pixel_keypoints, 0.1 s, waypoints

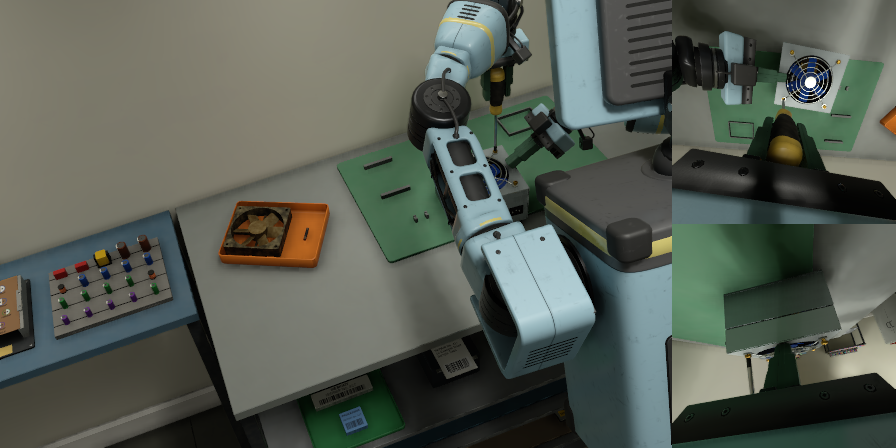R 374 -133 1635, -70 62 36, 24 68 -70, 0. L 324 -268 1560, 14 69 71, -97 23 -3, 31. Base. Camera 1235, -13 -69 -71

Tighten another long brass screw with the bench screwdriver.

R720352502673404503676413503 L660222499656302497662295501 B500500500
